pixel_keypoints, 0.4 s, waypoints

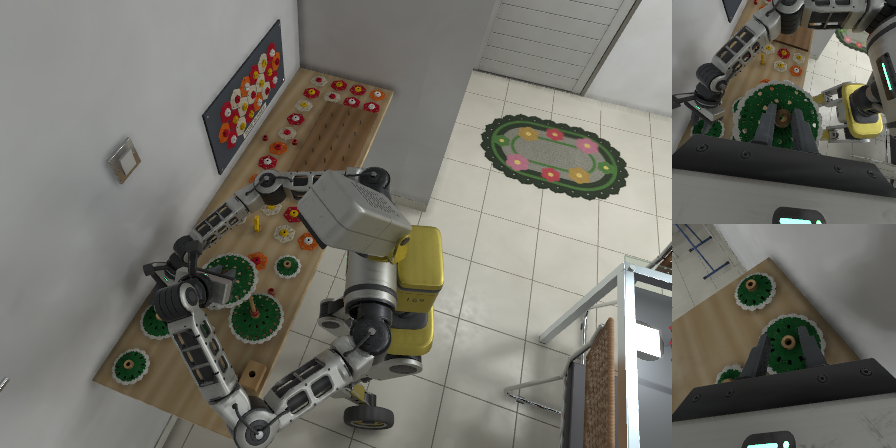R -517 240 1285, -51 81 28, -72 -58 38, 40. L -252 110 1005, 17 -15 97, 96 25 -13, 23. Base. Camera 1288, 3 -57 -82

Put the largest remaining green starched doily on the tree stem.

R339573501 L382581532411563529397558528 B500500500
